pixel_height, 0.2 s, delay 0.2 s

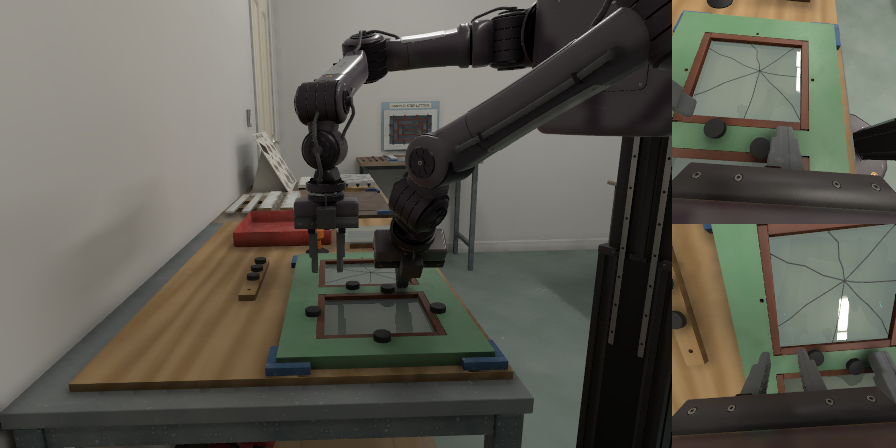R -21 260 780, -1 100 0, 100 1 2, 34. L 112 283 757, -1 78 62, 100 1 1, 0. Camera 330, 0 23 97, 100 2 0

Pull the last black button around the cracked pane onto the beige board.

R351267068500500499500 L402287032497499499501
